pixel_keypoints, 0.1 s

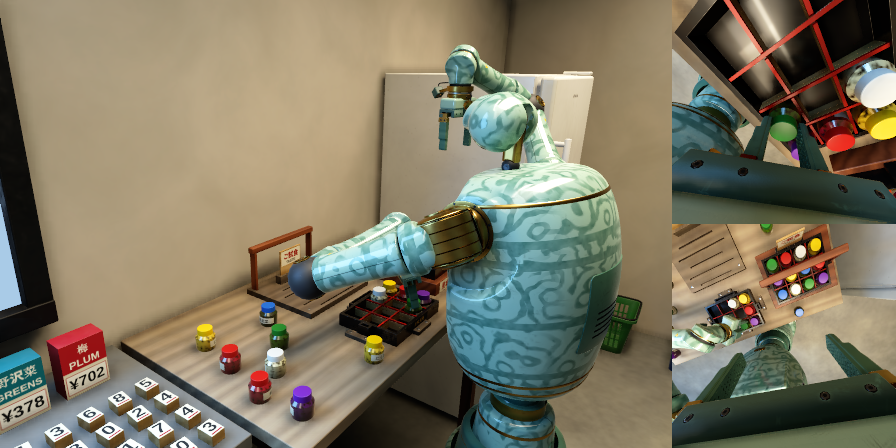R 328 -221 1316, -1 95 31, 71 -21 67, 110. L 203 202 1274, 25 91 33, -13 -31 94, 34. Base. Camera 642, 1 -95 -31

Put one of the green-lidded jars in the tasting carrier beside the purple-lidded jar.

R621311500 L566552500573606497578618503 B500500500
